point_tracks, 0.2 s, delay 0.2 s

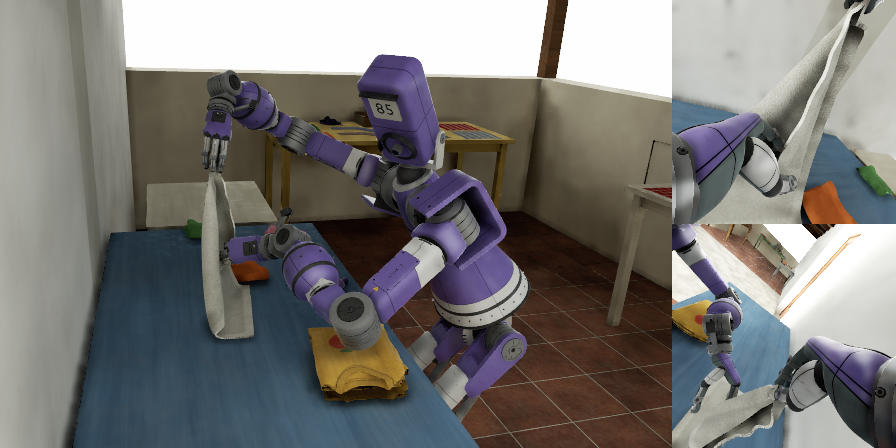R -296 -144 1513, -17 96 23, 11 25 -96, 0, tips 17 41 123, 23 56 125, 4 56 126, -13 50 122. L -254 71 1593, -25 20 95, 96 -5 27, 28, tips 15 -25 124, 21 -68 125, 4 -68 125, -13 -69 122. Base. Camera 1560, 5 -94 -32
0: (222.8, 117.7, 1.486)
1: (217.2, 164.9, 1.523)
2: (216.5, 166.1, 1.503)
3: (0.017, 0.041, 0.123)
4: (0.023, 0.056, 0.125)
5: (0.004, 0.056, 0.126)
6: (-0.013, 0.050, 0.122)
10: (243.8, 242.2, 1.479)
11: (247.9, 249.3, 1.599)
12: (229.7, 250.3, 1.586)
13: (0.015, -0.025, 0.124)
14: (0.021, -0.068, 0.125)
15: (0.004, -0.068, 0.125)
16: (-0.013, -0.069, 0.122)
base: (0.000, 0.000, 0.000)

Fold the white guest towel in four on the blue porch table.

0: (222.8, 117.6, 1.486)
1: (217.2, 164.7, 1.522)
2: (216.6, 166.0, 1.503)
3: (0.019, 0.068, 0.110)
4: (0.019, 0.039, 0.118)
5: (0.005, 0.046, 0.121)
10: (243.1, 242.4, 1.489)
11: (247.2, 249.4, 1.609)
12: (229.1, 250.4, 1.596)
13: (0.015, -0.025, 0.125)
